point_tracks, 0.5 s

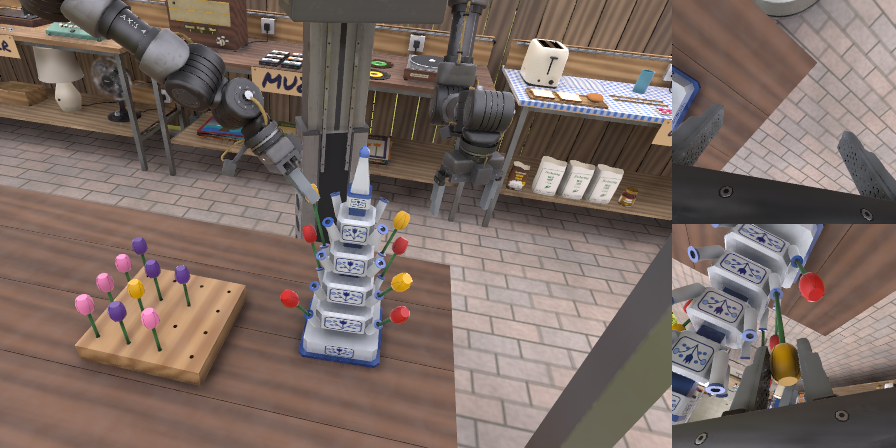R -50 -55 790, 58 74 34, -35 -15 93, 26. L 264 -39 878, -7 81 59, 96 -11 26, 110. Camera 691, 7 -81 -59
0: (268.5, 144.2, 0.750)
1: (312.1, 195.6, 0.769)
2: (305.3, 193.5, 0.812)
10: (474.1, 153.5, 0.807)
11: (485.6, 201.5, 0.895)
12: (431.7, 207.7, 0.861)

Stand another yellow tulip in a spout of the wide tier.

0: (272.0, 158.8, 0.756)
1: (314.7, 209.2, 0.778)
2: (308.7, 206.7, 0.815)
10: (474.0, 153.5, 0.807)
11: (485.6, 201.6, 0.895)
12: (431.7, 207.7, 0.861)
